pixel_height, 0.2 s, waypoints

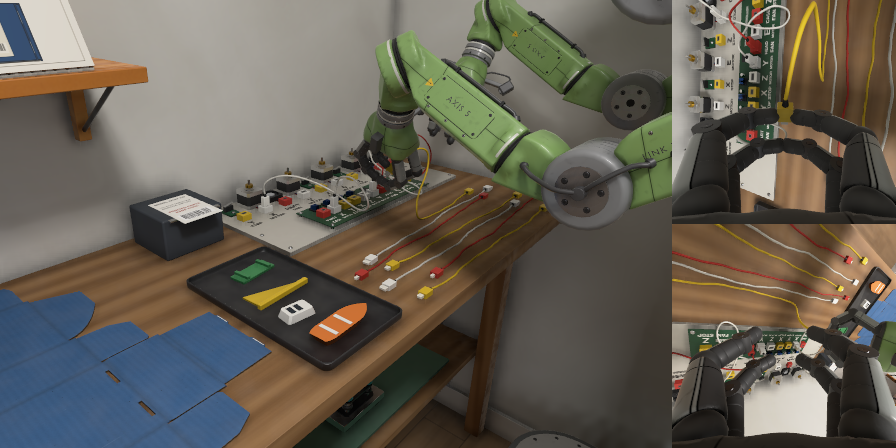R 216 243 1007, -41 86 -31, -28 -45 -85, 49, tips 19 -31 146, 18 33 146, -18 21 147, -18 -18 146. L 94 305 896, -3 86 51, 72 37 -58, 10, tips 18 13 130, 18 -13 130, -18 -6 129, -18 6 130. Base. Camera 416, 1 41 91, 100 -1 0

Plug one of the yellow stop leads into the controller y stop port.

R438135164503500498499t500500500i500500500m500500500r500500500 L396175099522503493490t500494497i500510494m500509494r500491494 B500500500
